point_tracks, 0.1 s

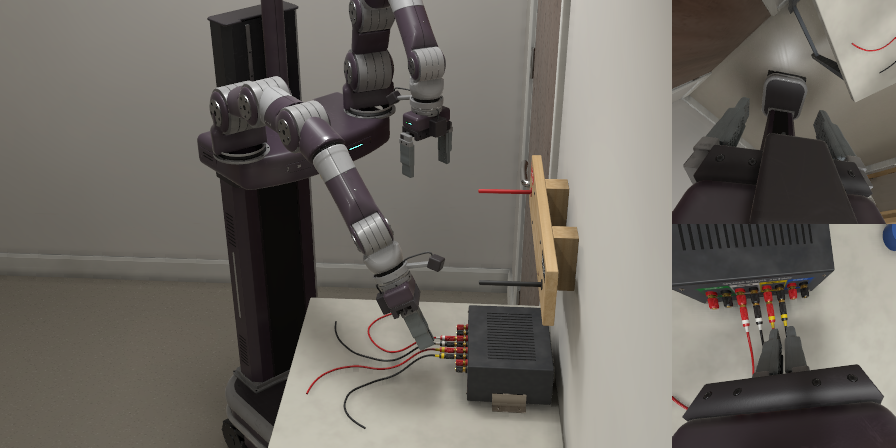R 165 215 1741, 44 88 18, -13 26 -96, 10. L 195 -130 2017, 4 88 48, -79 32 -52, 94. Camera 1100, -4 -88 -47
0: (395.9, 282.7, 1.720)
1: (424.2, 335.5, 1.756)
2: (423.5, 341.6, 1.727)
10: (425.5, 110.6, 1.960)
11: (405.3, 170.3, 1.987)
12: (444.6, 155.3, 2.046)

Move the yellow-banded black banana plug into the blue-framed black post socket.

0: (396.2, 286.5, 1.721)
1: (425.0, 339.3, 1.756)
2: (424.3, 345.3, 1.727)
10: (425.6, 110.6, 1.960)
11: (405.4, 170.4, 1.987)
12: (444.7, 155.4, 2.046)
